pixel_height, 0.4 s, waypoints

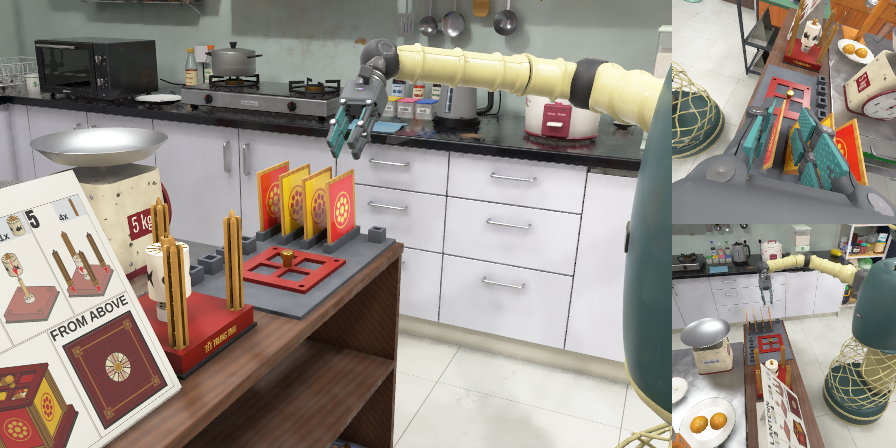R 21 265 1293, -32 62 -71, -90 4 44, 32. Base. Camera 468, 0 31 95, 100 -1 0

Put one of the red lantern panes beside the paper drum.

R344146197500500499500 B500500500
